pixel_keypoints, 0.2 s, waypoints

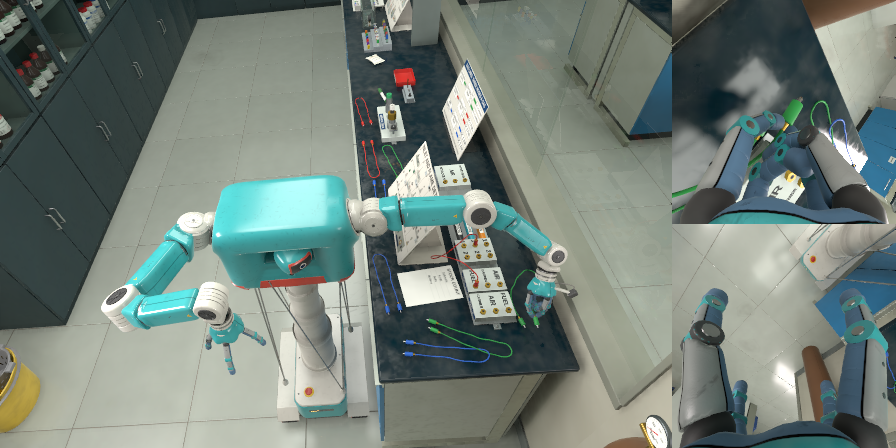R -266 318 1147, 8 66 74, 100 -8 -4, 126, tips 0 -73 123, 72 0 123, 0 72 123, -72 0 123. L 650 295 1415, -12 96 27, 16 28 -95, 0, tips 0 -16 97, 9 0 123, 0 16 72, -8 0 123. Base. Camera 2226, -8 -66 -74

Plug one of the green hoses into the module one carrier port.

R387644500t500500500 L705568493691616507688611506t500493488i495500498m500502507r505500498 B500500500
